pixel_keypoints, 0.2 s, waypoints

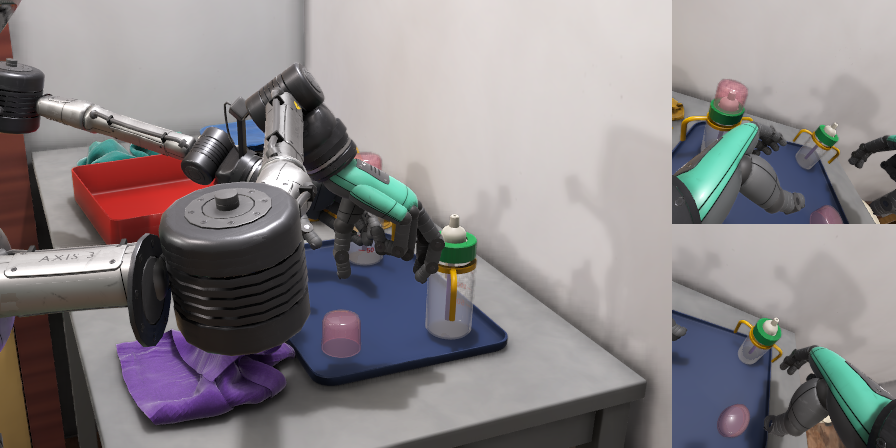R 52 49 965, 0 93 38, 100 0 -1, 70, tips 15 4 125, 24 89 126, 7 90 126, -10 40 66, -22 39 59. L 10 11 1113, 48 70 -54, -85 20 -50, 73, tips 15 -2 124, 21 -91 126, 4 -91 125, -12 -91 122, -28 -92 108. Base. Camera 530, 1 -93 -38

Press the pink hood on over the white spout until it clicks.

R515435529474583523551579532t500500500i500500500m500499500r501500500l500500499 L465421500475524499537501502t499501500i500500500m500499501r500500500l500500500 B500500499
